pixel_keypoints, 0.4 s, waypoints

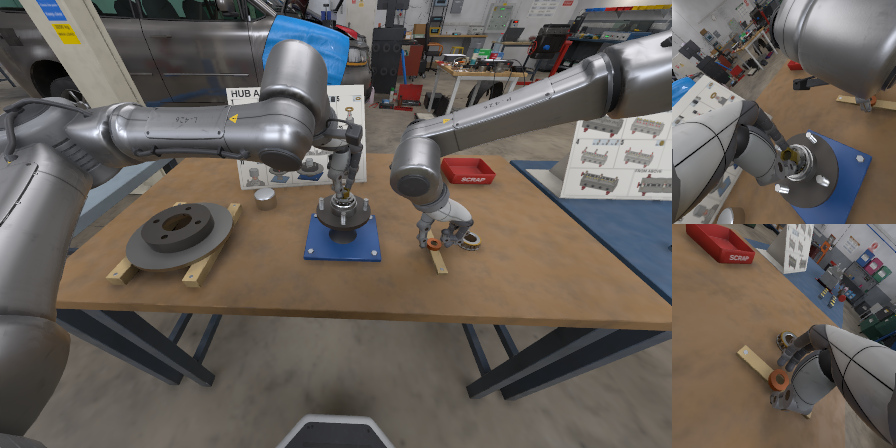R 236 40 533, 0 74 67, 99 -10 11, 42, tips 14 22 134, 26 80 135, 7 80 135, -11 43 71. L 18 -77 483, 0 74 67, -52 57 -63, 9, tips 15 -32 134, 17 -65 135, 7 -48 70, -11 -45 62. Base. Camera 415, 0 -74 -67

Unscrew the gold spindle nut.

R637414402601494404626483430t500500500i500500500m500500500r500500500 L509361498506449503509442494t504466486i507533484m500499498r500498498
